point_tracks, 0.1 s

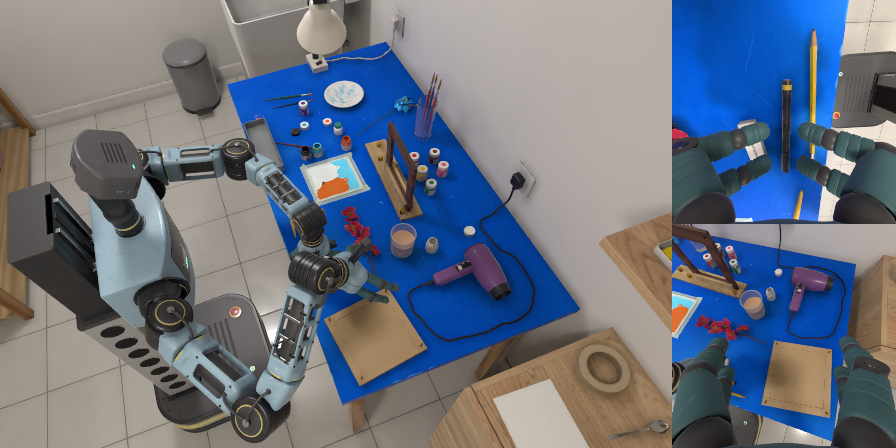R 76 109 1031, 54 9 84, 61 65 -46, 112, tips 19 -66 131, 19 66 131, -19 66 131, -19 -66 131. L -55 114 1315, 5 56 83, -95 28 -14, 24, tips 19 20 109, 19 -20 109, -19 -20 109, -19 20 109. Base. Camera 1185, -5 -56 -83
0: (340.3, 271.6, 0.931)
1: (350.5, 251.8, 1.061)
2: (388.1, 292.7, 1.001)
3: (0.019, -0.066, 0.131)
4: (0.019, 0.066, 0.131)
5: (-0.019, 0.066, 0.131)
6: (-0.019, -0.066, 0.131)
10: (311.9, 240.6, 1.216)
11: (308.3, 264.9, 1.312)
12: (322.9, 260.5, 1.318)
13: (0.019, 0.020, 0.109)
14: (0.019, -0.020, 0.109)
15: (-0.019, -0.020, 0.109)
16: (-0.019, 0.020, 0.109)
base: (0.000, 0.000, 0.000)

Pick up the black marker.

10: (312.0, 243.5, 1.226)
11: (308.4, 267.4, 1.322)
12: (322.9, 263.0, 1.328)
14: (0.019, -0.021, 0.109)
15: (-0.019, -0.021, 0.109)
16: (-0.019, 0.021, 0.109)
